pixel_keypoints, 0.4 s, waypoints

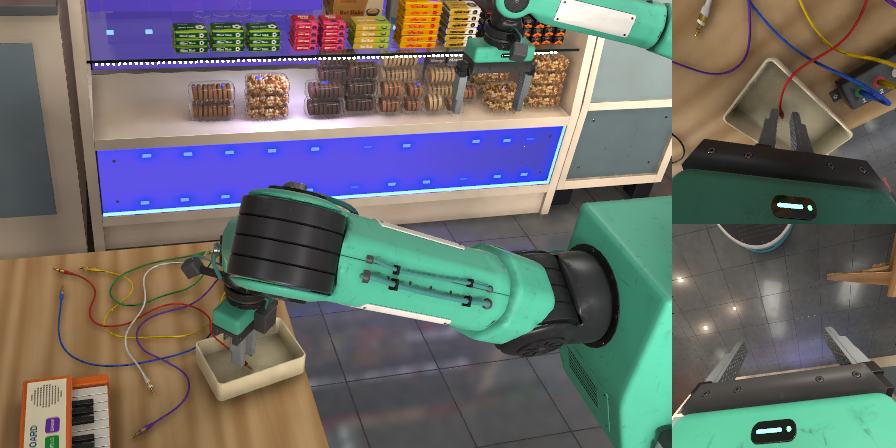R 273 -215 1410, -9 80 59, -96 8 -26, 110. L -146 202 1232, -11 80 59, 49 -48 73, 18. Camera 940, 9 -80 -59

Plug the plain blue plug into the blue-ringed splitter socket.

R663228500682319500616323500 L432570494418643493408662494
